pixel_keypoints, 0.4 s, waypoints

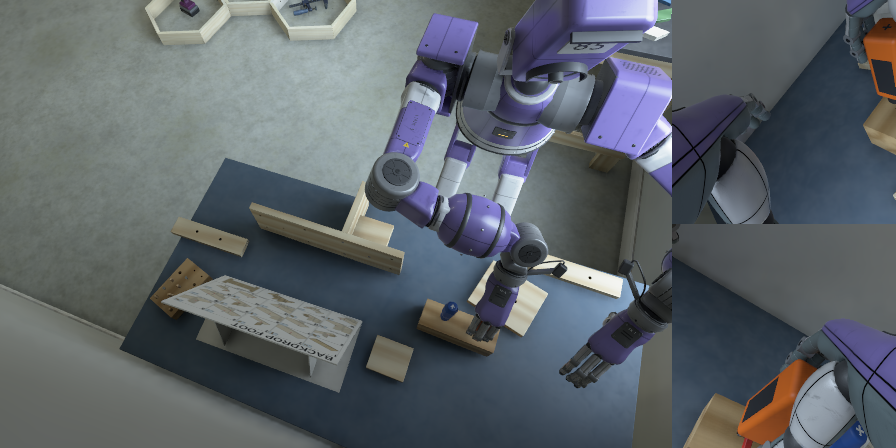R 347 215 984, 7 44 89, -49 80 -36, 70, tips 15 4 124, 21 89 125, 4 89 125, -12 90 122. L 526 254 911, 8 41 91, 72 -65 23, 96, tips 15 36 106, 21 -130 107, 4 -131 108, -13 -131 105. Base. Camera 1194, -8 -41 -91

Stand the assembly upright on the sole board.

R679600410668600420655652420t500500500i500500500m500501500r500500500 L777664500t500500500m500500500r500499499 B500500500
